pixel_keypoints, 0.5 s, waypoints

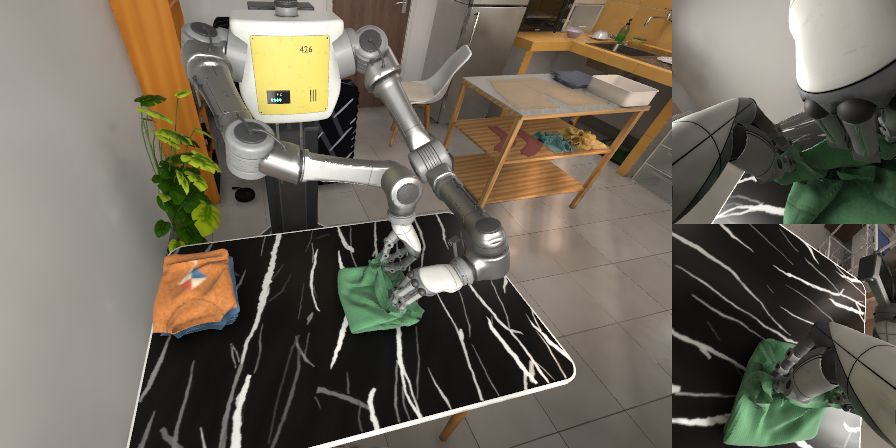R 134 99 843, -52 66 54, 84 51 18, 0, tips 17 42 134, 26 55 136, 5 55 135, -12 51 131. L 146 179 756, -59 64 50, 74 16 66, 1, tips 16 -38 135, 26 -54 136, 7 -56 137, -11 -52 131. Base. Camera 1461, 4 -74 -67

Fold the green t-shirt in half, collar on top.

R582519522549558519555563518t507545474i491472485m501488493r500500500 L600577524565617517562616523t507453474i490527485m498517490r500500500 B500500500
